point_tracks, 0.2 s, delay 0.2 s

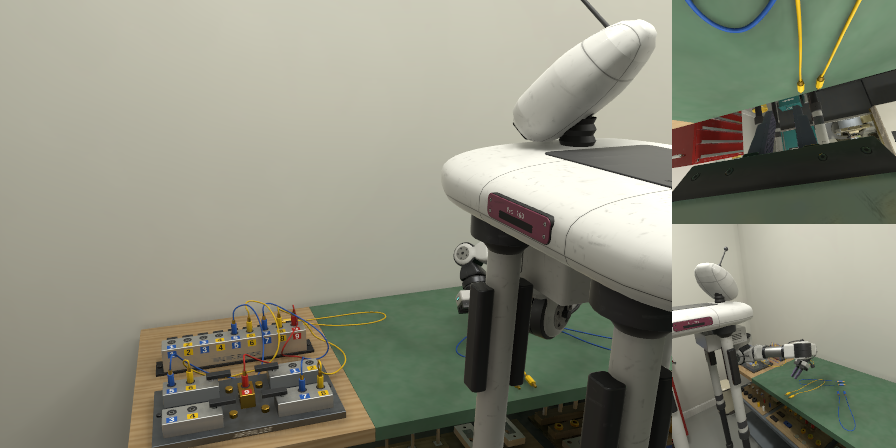R 379 281 1419, 11 87 -48, 99 -5 13, 26. Base. Camera 774, -2 -96 -29
0: (476.9, 291.4, 1.477)
1: (479.1, 337.0, 1.416)
2: (496.7, 335.6, 1.422)
base: (0.000, 0.000, 0.000)

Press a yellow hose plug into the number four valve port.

0: (492.9, 304.3, 1.479)
1: (496.9, 349.2, 1.412)
2: (514.5, 347.7, 1.417)
